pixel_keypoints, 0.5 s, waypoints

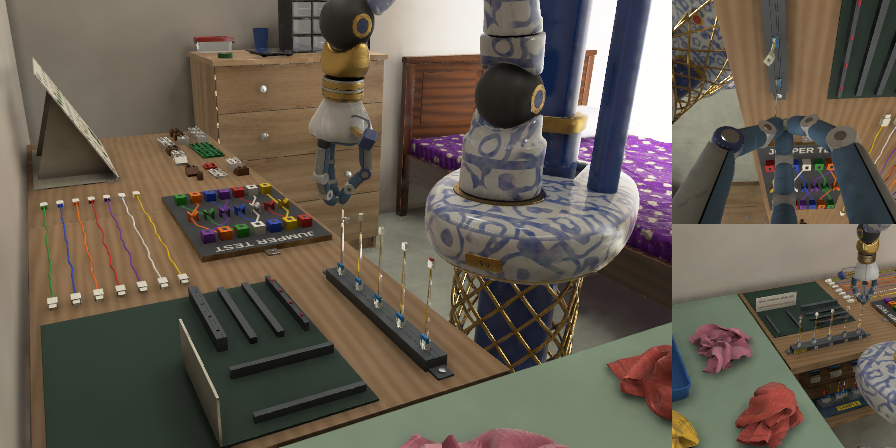R 1 -46 915, -6 90 43, -99 -10 8, 1, tips 0 -8 147, 9 6 147, -5 3 146. Camera 430, 1 -93 -36

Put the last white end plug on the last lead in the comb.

R513342501511455505501453505t500506497i494493496m502499499
